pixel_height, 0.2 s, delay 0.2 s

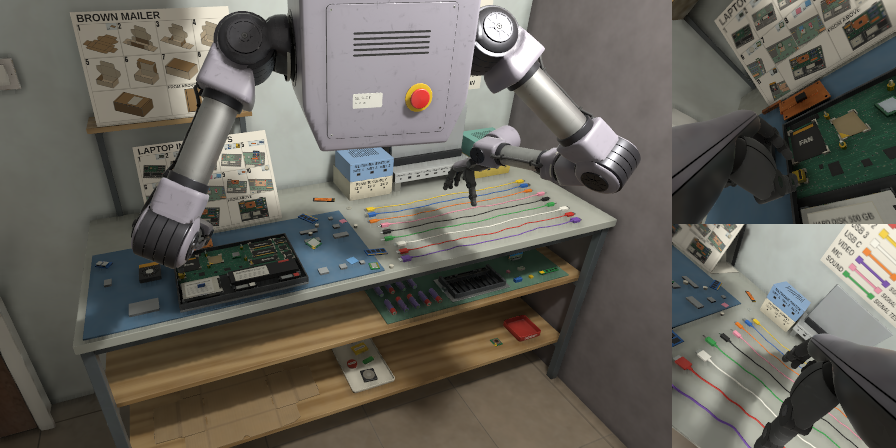R 371 642 1243, 0 100 0, -43 0 90, 96, tips 15 -12 123, 26 105 124, 5 106 125, -16 106 122, -40 102 103. L -426 756 1037, 1 100 -2, 57 -2 -82, 9, tips 15 -30 124, 22 -64 125, 5 -44 74, -11 -40 66, -27 -37 60. Base. Camera 814, 0 52 86, 100 0 0

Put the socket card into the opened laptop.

R459192173500500500500t500500500i500500500m500500500r500500500 L177263060500500500501t500499500i500500500m500500500r500499499l500500500 B575512499
